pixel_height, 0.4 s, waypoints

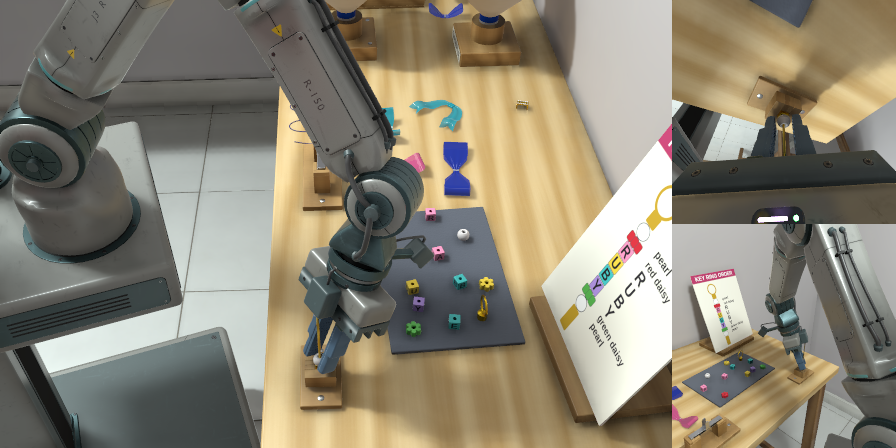R -34 749 538, -32 92 -22, 57 0 -82, 20. Camera 798, -2 70 71, 100 2 0

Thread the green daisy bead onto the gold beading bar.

R325348052500500500510
